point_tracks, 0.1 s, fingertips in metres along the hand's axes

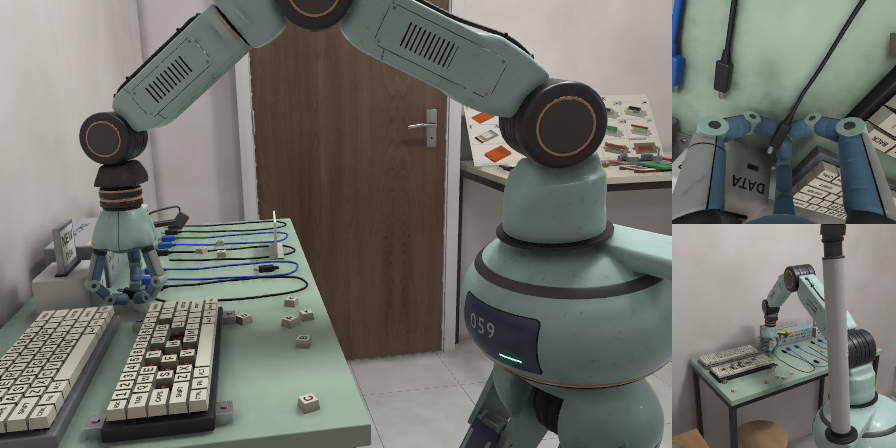R -312 120 866, 2 97 22, 16 22 -96, 12, tips 0 -16 133, 11 7 131, -11 6 131. Base. Camera 1173, -2 -97 -23
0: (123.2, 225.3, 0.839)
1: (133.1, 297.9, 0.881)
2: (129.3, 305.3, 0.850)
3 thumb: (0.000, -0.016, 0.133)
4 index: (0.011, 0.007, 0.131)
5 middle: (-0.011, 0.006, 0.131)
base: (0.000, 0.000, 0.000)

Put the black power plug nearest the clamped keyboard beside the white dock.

0: (123.1, 229.2, 0.840)
1: (132.2, 302.9, 0.877)
2: (129.8, 307.6, 0.857)
3 thumb: (0.000, -0.010, 0.129)
4 index: (0.011, 0.003, 0.130)
5 middle: (-0.010, 0.002, 0.130)
